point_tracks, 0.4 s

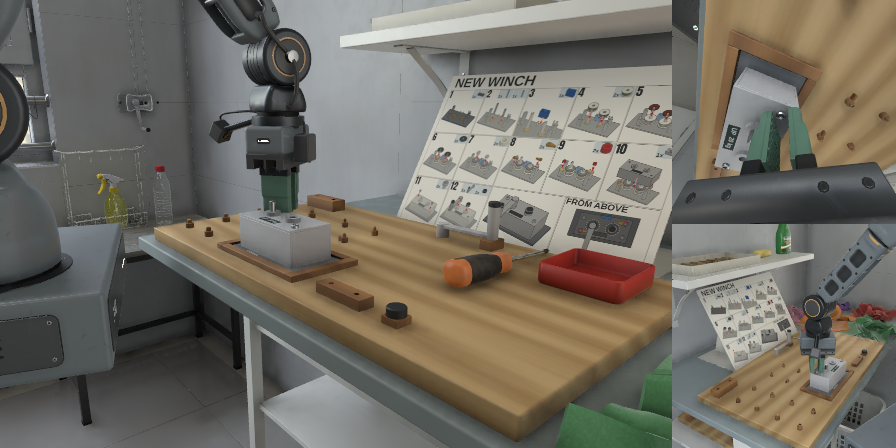R -76 -31 698, 0 97 24, 30 -23 93, 13. Camera 219, 0 -97 -24
0: (277.0, 111.8, 0.669)
1: (275.0, 202.8, 0.682)
2: (284.5, 198.3, 0.713)

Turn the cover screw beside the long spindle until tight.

0: (274.6, 111.3, 0.672)
1: (275.8, 202.9, 0.680)
2: (278.8, 196.9, 0.721)
